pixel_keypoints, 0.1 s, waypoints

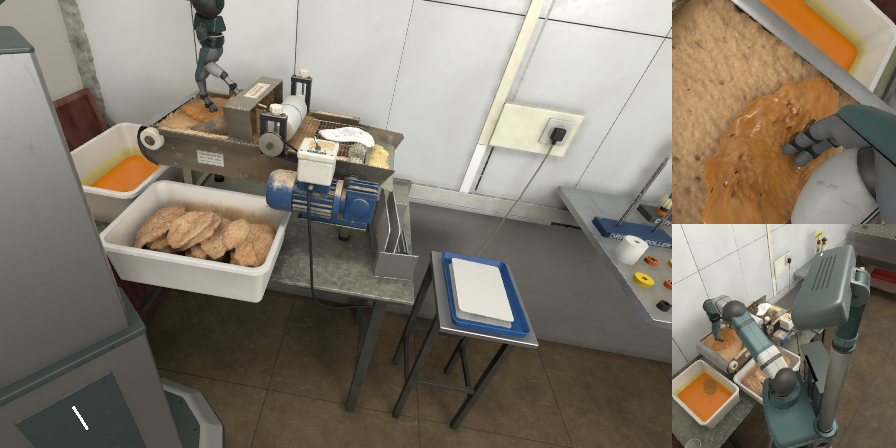R -308 -344 1012, 48 78 40, -82 24 52, 88, tips 15 -1 124, 21 102 124, 4 102 125. Base. Camera 1465, 12 -79 -60

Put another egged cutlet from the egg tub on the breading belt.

R361251500401302503377324498t500507501i500494502m500497500 B500500500
